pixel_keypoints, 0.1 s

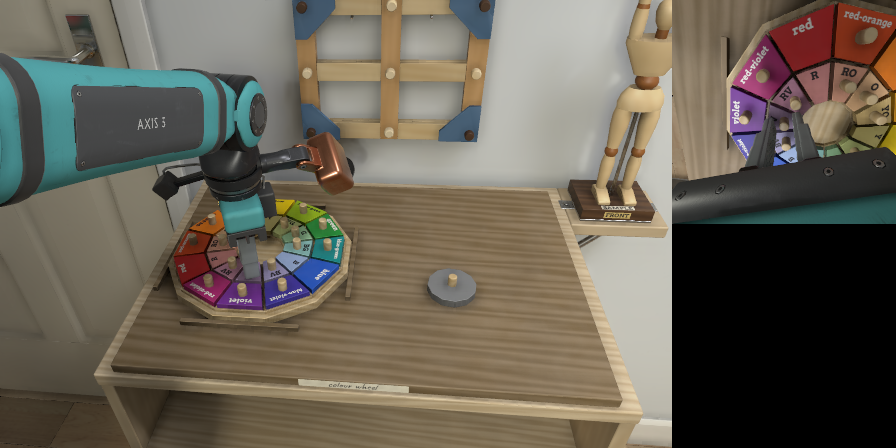R -119 52 746, 4 80 60, -30 -56 77, 22. Camera 541, -4 -80 -60

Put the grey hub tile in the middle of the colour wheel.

R403427482420556479413524488
